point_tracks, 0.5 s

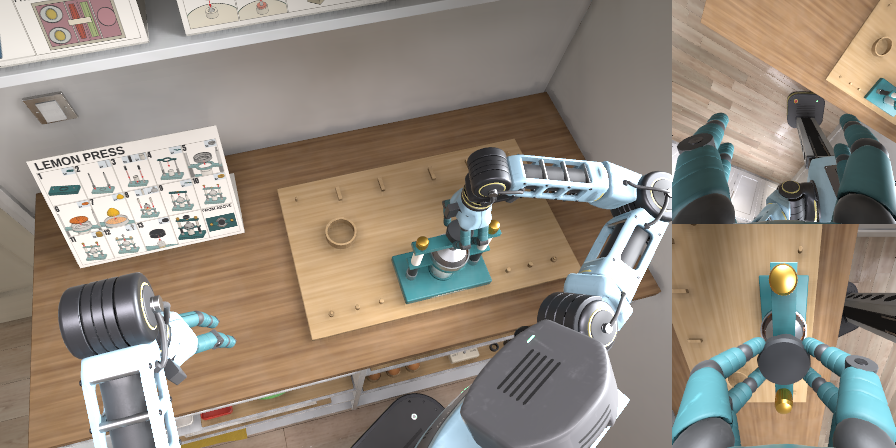R 262 14 1056, 0 46 89, 25 86 -44, 36, tips 19 -26 129, 19 26 130, -19 27 130, -19 -26 130. L -202 183 649, 0 46 89, 72 -61 32, 112, tips 19 66 131, 19 -66 131, -19 -66 131, -19 66 131. Base. Camera 2047, 0 -46 -89
0: (473.5, 201.3, 0.949)
1: (454.7, 218.3, 1.069)
2: (464.4, 241.5, 1.044)
3: (0.019, -0.026, 0.129)
4: (0.019, 0.026, 0.130)
5: (-0.019, 0.027, 0.130)
6: (-0.019, -0.026, 0.130)
10: (147.5, 341.8, 0.543)
11: (218.9, 330.2, 0.670)
12: (135.1, 402.1, 0.628)
13: (0.019, 0.066, 0.131)
14: (0.019, -0.066, 0.131)
15: (-0.019, -0.066, 0.131)
16: (-0.019, 0.066, 0.131)
base: (0.000, 0.000, 0.000)

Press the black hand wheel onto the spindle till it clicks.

0: (474.2, 199.7, 0.946)
1: (456.6, 219.8, 1.062)
2: (463.6, 237.1, 1.043)
3: (0.019, -0.010, 0.124)
4: (0.020, 0.001, 0.121)
5: (-0.018, 0.002, 0.121)
6: (-0.018, -0.001, 0.121)
10: (147.8, 339.8, 0.543)
11: (219.0, 328.7, 0.671)
12: (135.3, 400.4, 0.629)
